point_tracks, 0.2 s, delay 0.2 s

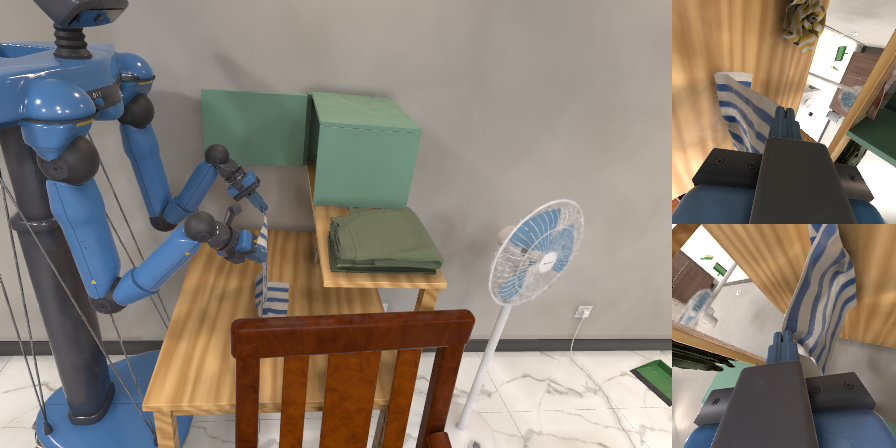R -209 92 1165, 50 38 78, -87 25 43, 2. L -244 -56 1399, 56 69 46, 82 -54 -19, 2. Base. Camera 932, 10 -87 -47
0: (229.9, 241.0, 1.071)
1: (262.9, 255.1, 1.160)
2: (256.7, 256.9, 1.169)
10: (238.3, 179.7, 1.344)
11: (264.7, 204.5, 1.397)
12: (259.6, 208.0, 1.401)
base: (0.000, 0.000, 0.000)

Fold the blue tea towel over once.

0: (219.0, 257.3, 1.087)
1: (247.3, 271.5, 1.184)
2: (241.3, 272.6, 1.190)
10: (228.7, 191.8, 1.363)
11: (251.1, 218.6, 1.419)
12: (245.9, 221.2, 1.422)
